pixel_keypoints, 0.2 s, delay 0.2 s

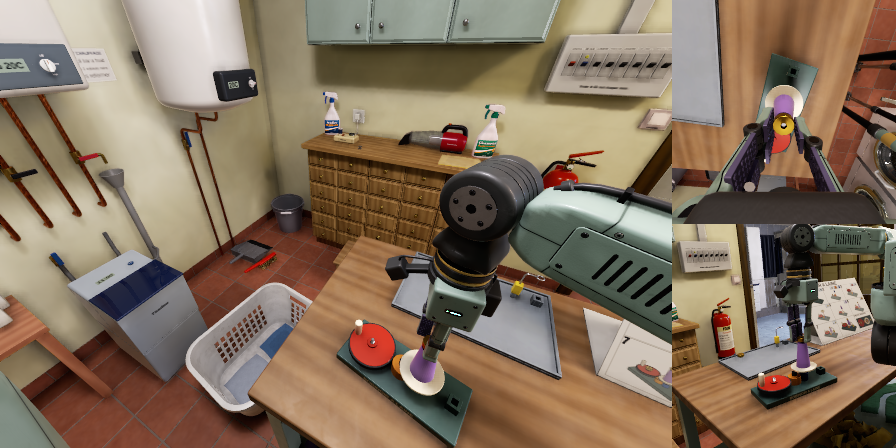R 146 175 383, 0 82 57, -37 53 -76, 25. Base. Camera 1354, 0 -82 -57

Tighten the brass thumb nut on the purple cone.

R618590496581650503614696486 B500500500
